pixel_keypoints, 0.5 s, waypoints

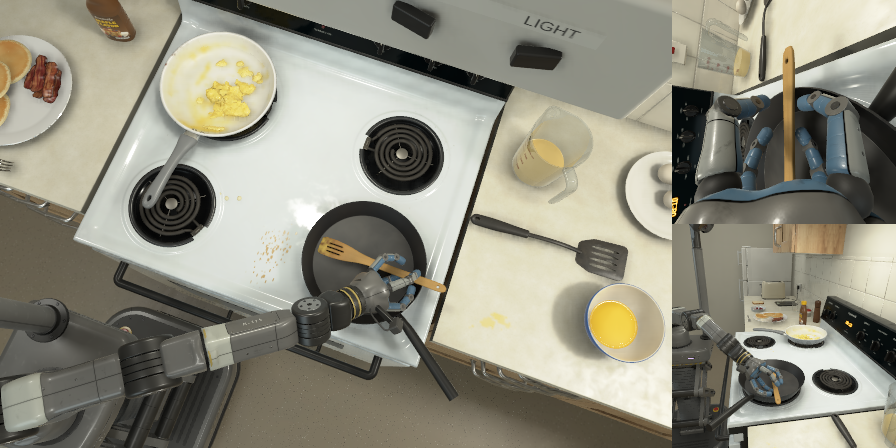R 136 102 1049, 78 -29 55, -53 17 83, 44, tips 0 -29 123, 28 0 122, 0 28 123, -28 0 122. Camera 1101, 1 -26 -97

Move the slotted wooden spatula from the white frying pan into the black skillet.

R516614488573578486552583492t500500500i503500502m500500500r499500501
